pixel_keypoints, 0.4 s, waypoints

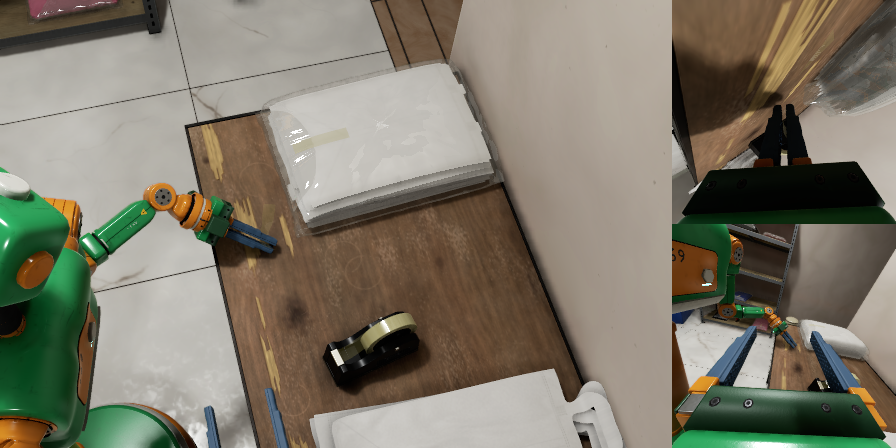R -139 266 1307, -25 -83 50, 96 -29 0, 80. L -129 39 1717, 84 38 39, 46 -88 -14, 6. Camera 1567, 3 -46 -89

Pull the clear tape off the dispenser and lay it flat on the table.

R421875500372785500437755500 L379488498436512504429538499
